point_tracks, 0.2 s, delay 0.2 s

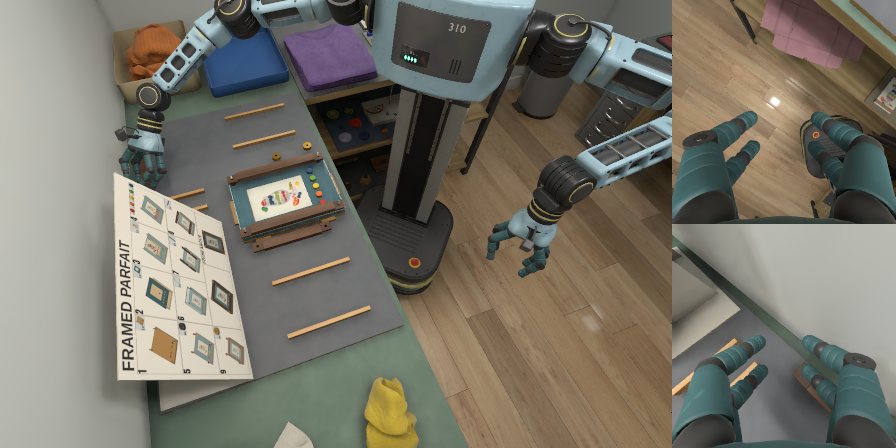R -528 -119 1008, -25 95 18, -90 -30 31, 37, tips 19 -27 131, 19 27 131, -19 27 131, -19 -26 131. L 381 75 819, -13 69 71, -82 -48 31, 55, tips 19 35 131, 19 -35 131, -19 -35 131, -19 35 131. Base. Camera 1636, -1 -54 -84
0: (146.9, 135.1, 0.986)
1: (147.7, 182.0, 0.999)
2: (132.0, 176.4, 1.016)
3: (0.019, -0.027, 0.131)
4: (0.019, 0.027, 0.131)
5: (-0.019, 0.027, 0.131)
6: (-0.019, -0.026, 0.131)
10: (536.8, 219.0, 0.734)
11: (492.3, 248.7, 0.830)
12: (525.2, 266.0, 0.807)
13: (0.019, 0.035, 0.131)
14: (0.019, -0.035, 0.131)
15: (-0.019, -0.035, 0.131)
16: (-0.019, 0.035, 0.131)
base: (0.000, 0.000, 0.000)

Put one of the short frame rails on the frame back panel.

0: (150.5, 139.4, 0.999)
1: (150.6, 185.5, 1.013)
2: (135.2, 179.7, 1.031)
4: (0.019, 0.026, 0.131)
10: (536.9, 219.0, 0.734)
11: (492.3, 248.6, 0.831)
12: (525.4, 266.1, 0.807)
13: (0.019, 0.036, 0.131)
14: (0.019, -0.036, 0.131)
15: (-0.019, -0.036, 0.131)
16: (-0.019, 0.036, 0.131)
base: (0.000, 0.000, 0.001)
